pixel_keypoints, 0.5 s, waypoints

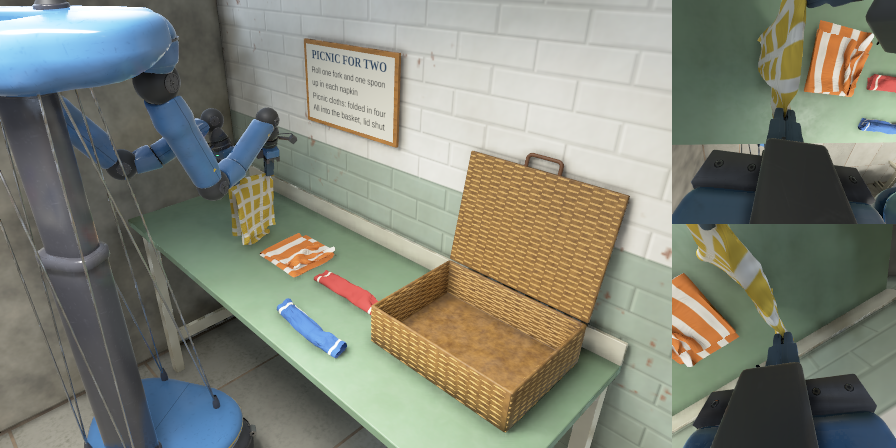R -243 -190 1892, -7 72 70, -44 -65 62, 2. L -353 -148 1817, 25 88 40, 62 17 -77, 4. Base. Camera 1772, -3 -88 -47

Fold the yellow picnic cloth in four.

R432377498434422497430414500 L387384498400433496396432500 B500500500
